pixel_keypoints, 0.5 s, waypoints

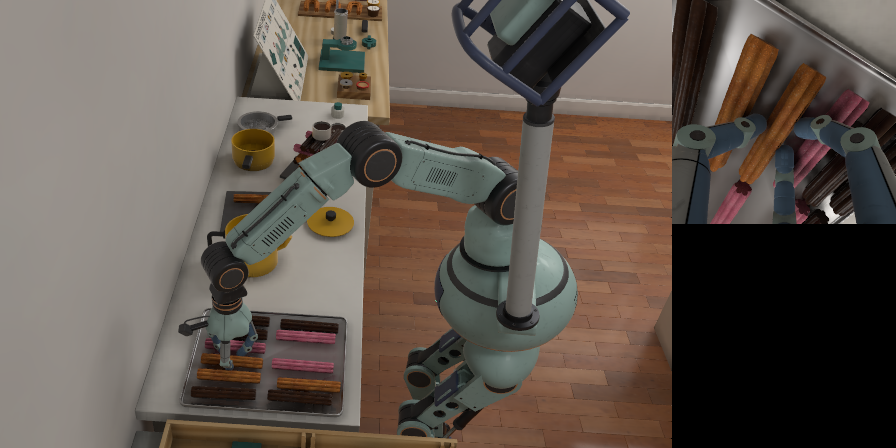R -221 278 1493, -4 78 62, 8 -62 78, 27, tips 0 -27 146, 16 10 146, -16 10 146. Base. Camera 2036, 5 -78 -63

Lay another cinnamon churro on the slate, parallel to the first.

R392613490394681495397667486t500505499i497498498m504497498 B500500500
